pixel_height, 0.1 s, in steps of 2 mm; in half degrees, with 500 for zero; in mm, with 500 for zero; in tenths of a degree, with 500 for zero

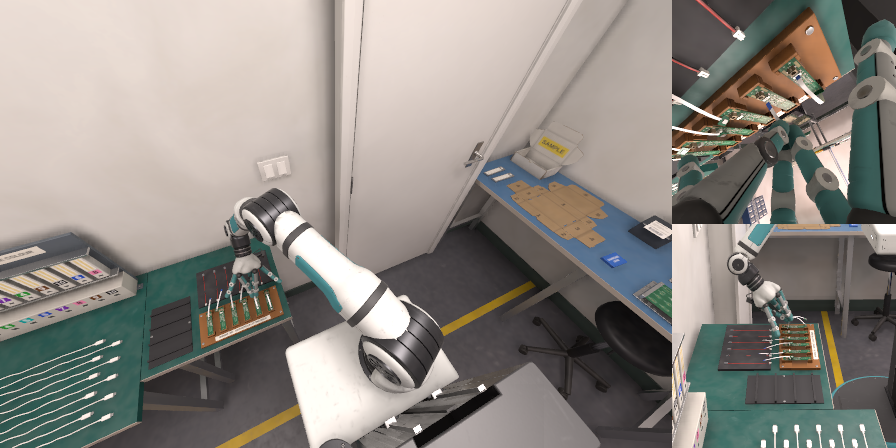R -310 855 364, 18 75 -64, 27 -66 -70, 0, tips 0 -5 150, 99 -32 140, 6 5 151, -6 5 151, -99 -32 140. Base. Camera 1731, 0 77 63, 100 0 0

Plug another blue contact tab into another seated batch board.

R254290439499500502500t500510495i504499496m493493496r507493496l496498496 B500500500
